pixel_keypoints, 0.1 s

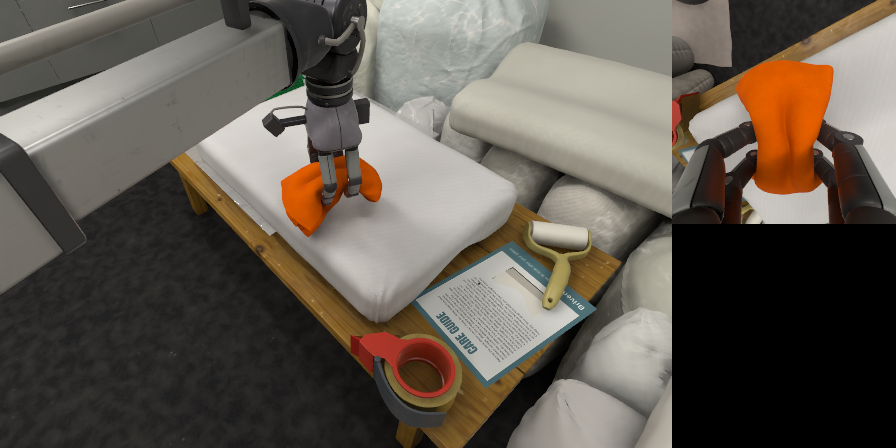R -3 -61 626, 3 70 72, -28 -68 67, 23, tips 18 -23 146, 18 16 146, -18 17 147, -18 -17 147. Camera 564, -3 -70 -72

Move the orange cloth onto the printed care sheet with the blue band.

R495339498502452501495430496t500501500i500500501m500498499r500502499
